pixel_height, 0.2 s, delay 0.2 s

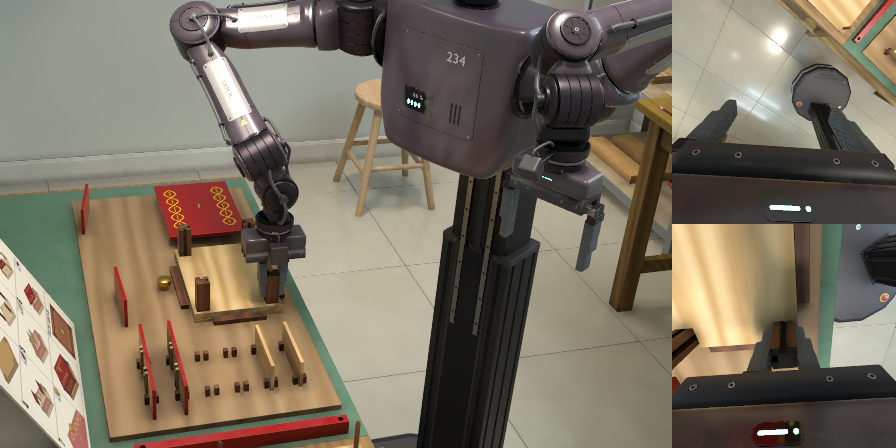R -56 1045 1628, -1 100 0, 96 1 29, 23. L 323 679 1203, 0 100 0, -74 0 68, 110. Base. Camera 1103, 3 48 87, 100 -6 0

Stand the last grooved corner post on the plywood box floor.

R270288057500500500513 L543243425 B500500500
